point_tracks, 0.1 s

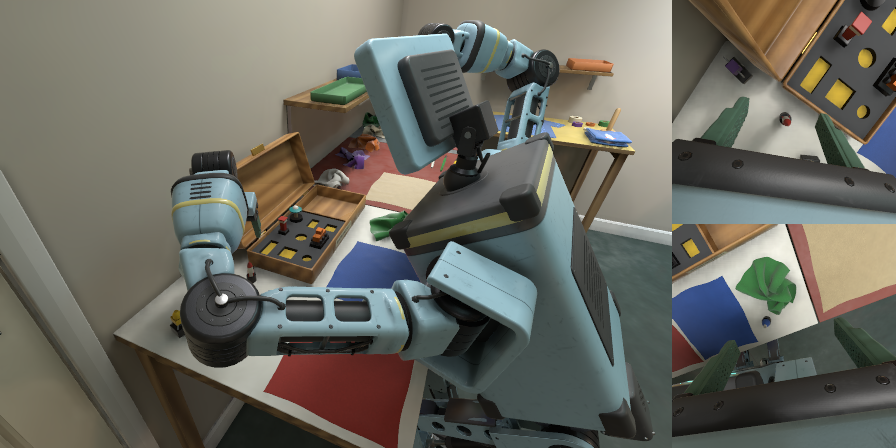R 237 -277 918, -3 84 55, 54 -45 71, 110. L -233 19 793, -2 58 81, 100 1 2, 78. Base. Camera 1374, 3 -84 -55
0: (427.6, 77.3, 0.853)
1: (411.2, 129.5, 0.872)
2: (427.6, 118.5, 0.965)
10: (226.1, 198.6, 0.696)
11: (258.9, 230.8, 0.794)
12: (217.9, 230.6, 0.792)
base: (0.000, 0.000, 0.000)

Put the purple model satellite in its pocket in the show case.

0: (427.7, 77.3, 0.853)
1: (411.2, 129.4, 0.872)
2: (427.6, 118.5, 0.965)
10: (215.9, 202.7, 0.688)
11: (253.0, 235.9, 0.781)
12: (212.1, 231.9, 0.792)
